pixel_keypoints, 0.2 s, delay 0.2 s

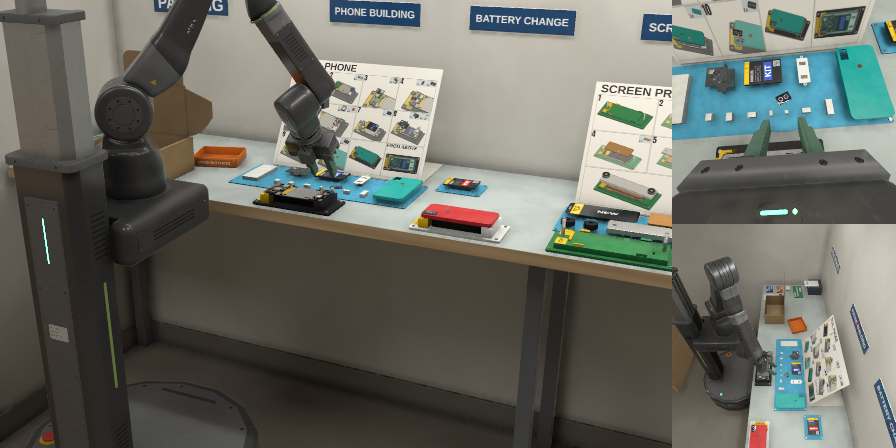R -29 -127 1945, 26 56 79, 90 15 -40, 38. Camera 646, 0 -93 -36

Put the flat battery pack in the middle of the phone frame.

R479355551473397554514406544
